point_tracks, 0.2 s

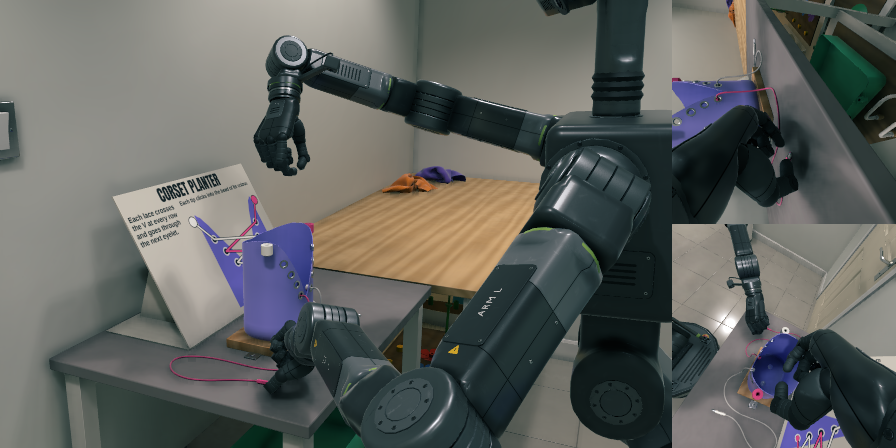R -70 -92 1158, 28 91 31, -42 40 -81, 5, tips 18 32 107, 18 62 108, 6 43 74, -9 40 66, -21 39 60. L -98 250 1004, -67 63 39, -32 23 -92, 9, tips 17 -30 106, 18 -64 108, 6 -44 74, -10 -40 66, -22 -39 60. Base. Camera 500, 1 -97 -25
0: (276.8, 109.8, 1.121)
1: (300.0, 170.7, 1.169)
2: (293.5, 175.4, 1.148)
3: (0.018, 0.032, 0.107)
4: (0.018, 0.062, 0.108)
5: (0.006, 0.043, 0.074)
6: (-0.009, 0.040, 0.066)
7: (-0.021, 0.039, 0.060)
10: (323.1, 338.1, 0.956)
11: (269.4, 384.6, 0.991)
12: (276.8, 376.2, 1.017)
13: (0.017, -0.030, 0.106)
14: (0.018, -0.064, 0.108)
15: (0.006, -0.044, 0.074)
16: (-0.010, -0.040, 0.066)
17: (-0.022, -0.039, 0.060)
base: (0.000, 0.000, 0.000)

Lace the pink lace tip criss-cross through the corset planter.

0: (276.8, 109.8, 1.121)
1: (300.0, 170.7, 1.169)
2: (293.4, 175.5, 1.148)
7: (-0.022, 0.040, 0.060)
10: (322.9, 341.6, 0.957)
11: (268.7, 387.4, 0.991)
12: (276.2, 378.9, 1.018)
14: (0.017, -0.064, 0.108)
15: (0.006, -0.043, 0.074)
16: (-0.011, -0.040, 0.066)
17: (-0.020, -0.039, 0.060)
